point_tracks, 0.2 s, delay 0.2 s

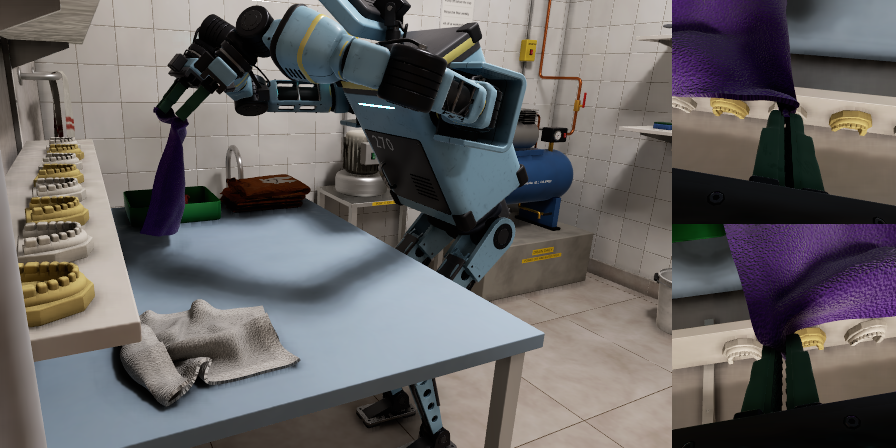R -382 -260 1123, -56 82 -15, 57 25 -78, 6. L -287 -210 957, -70 71 6, 21 28 -94, 2. Base. Camera 1129, 3 -96 -28
0: (195.3, 64.0, 1.141)
1: (161.1, 105.3, 1.133)
2: (164.7, 106.1, 1.113)
10: (226.7, 65.5, 0.950)
11: (182.3, 112.1, 0.946)
12: (183.2, 111.2, 0.967)
base: (0.000, 0.000, 0.000)

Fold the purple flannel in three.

0: (195.4, 64.1, 1.141)
1: (161.0, 105.3, 1.134)
2: (164.8, 106.2, 1.113)
10: (226.7, 65.5, 0.950)
11: (182.4, 112.1, 0.947)
12: (183.2, 111.2, 0.966)
